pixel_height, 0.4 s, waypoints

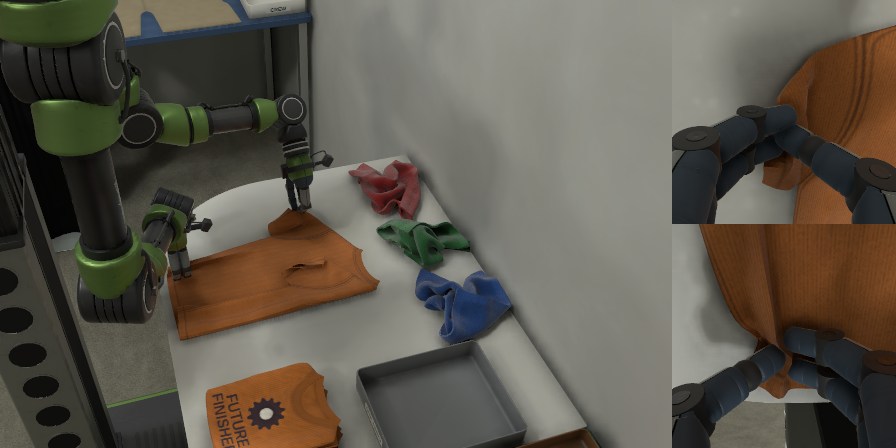R -341 1136 1163, 1 100 -2, 37 -2 -93, 0, tips 0 -8 142, 12 8 144, -12 9 144. L -79 1101 1340, 0 100 0, 38 0 -92, 0, tips 0 3 141, 12 -1 143, -12 -7 145. Base. Camera 1152, 0 65 76, 100 0 0

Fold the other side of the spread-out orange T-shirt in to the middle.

R179270014500500500508t500495502i500503502m500503502 L300207051t500479486i500514491m500520489 B500501500
